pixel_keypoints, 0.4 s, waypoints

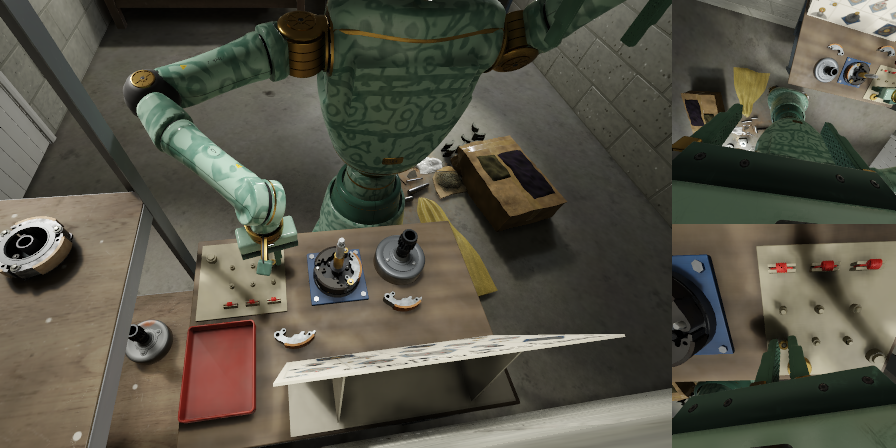R -140 80 720, -6 56 83, -94 24 -23, 13. L 352 -257 445, -6 58 81, -99 8 -13, 110. Base. Camera 1527, 6 -56 -83

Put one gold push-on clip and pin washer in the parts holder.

R430510501446549504425558499 L835096501 B500500500
